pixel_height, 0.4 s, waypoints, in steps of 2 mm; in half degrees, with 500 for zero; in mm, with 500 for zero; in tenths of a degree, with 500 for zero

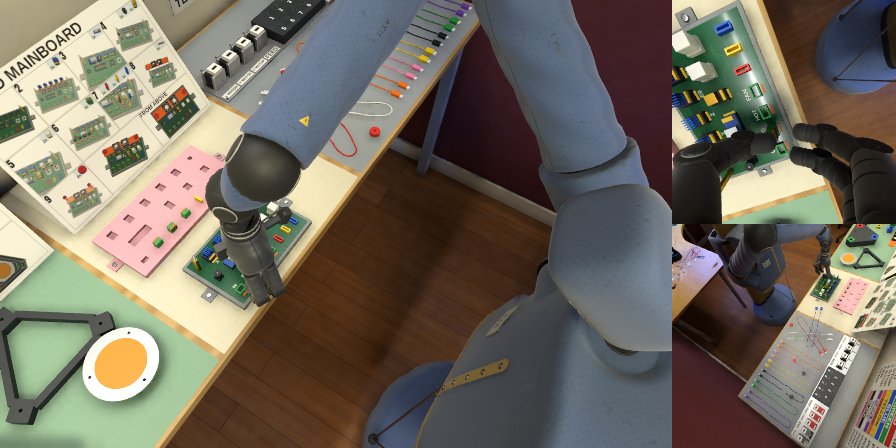R -125 833 392, -1 100 0, 54 1 -84, 16, tips 0 -20 158, 15 19 160, -15 18 160. Base. Camera 1618, 2 85 52, 100 -3 0

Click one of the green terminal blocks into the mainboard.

R253277388500500500499t500500500i500500500m500500500 B500500500
